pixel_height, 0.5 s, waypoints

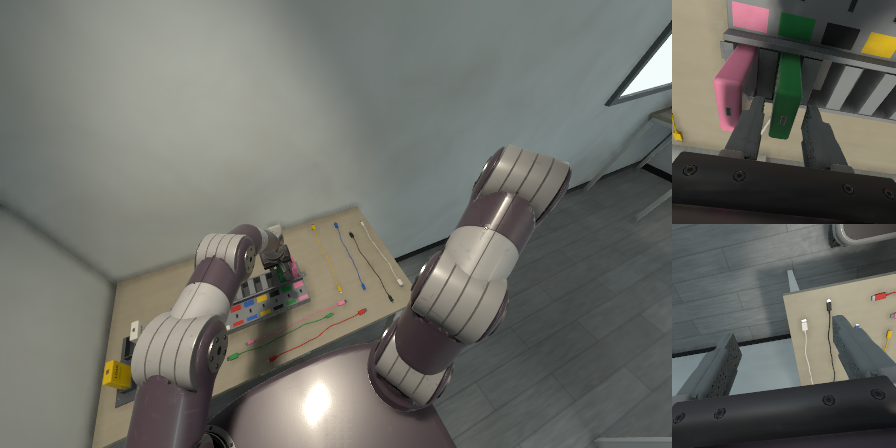R 341 649 389, 0 100 0, -92 0 -39, 94. L -216 808 496, -9 97 21, -92 0 -40, 40. Base. Camera 915, 0 75 66, 100 0 0

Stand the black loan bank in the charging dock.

R449268266500500500500 L258275136500500499504
